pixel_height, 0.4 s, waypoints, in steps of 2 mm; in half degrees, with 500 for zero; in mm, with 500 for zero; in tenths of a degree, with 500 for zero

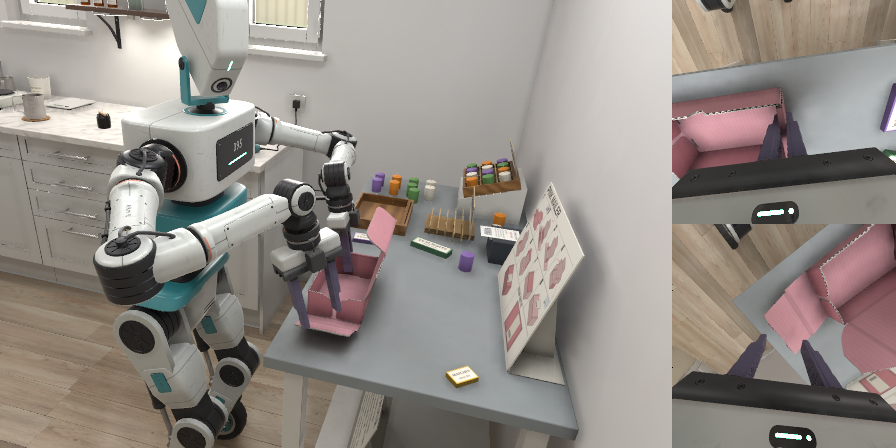R 11 589 835, 24 97 4, 82 -22 53, 65. L 83 664 1165, 21 98 -5, 23 0 97, 9. Base. Camera 1554, 3 42 91, 100 -7 0

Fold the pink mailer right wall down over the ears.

R312333466502447484455 L348265445500500500496 B500500500
